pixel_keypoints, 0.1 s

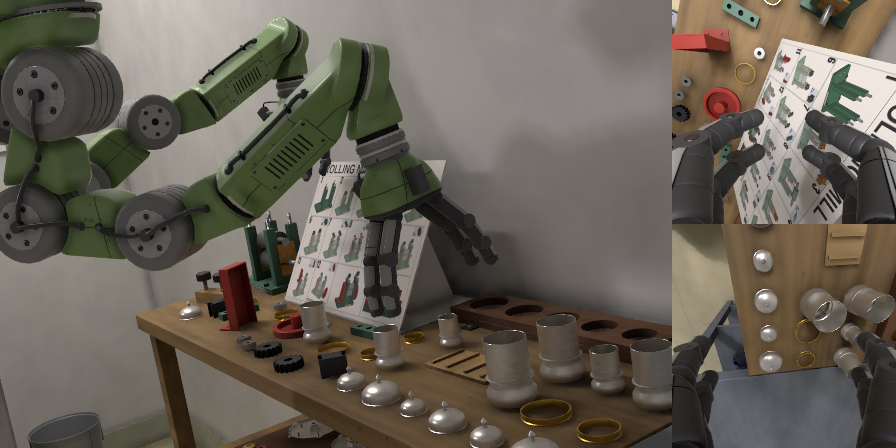R 114 65 1008, 37 92 10, 81 -37 46, 126, tips 18 -74 147, 18 74 147, -18 74 147, -18 -74 147. L -57 -102 1682, 17 97 18, 58 -24 78, 36, tips 19 26 147, 18 -26 146, -18 -26 147, -18 26 146. Base. Camera 430, -17 -97 -16

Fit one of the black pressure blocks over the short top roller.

R559439500i500500500m500500500r500500500 L466329469486418472468427466i500500500m500500500r500500500 B500500500
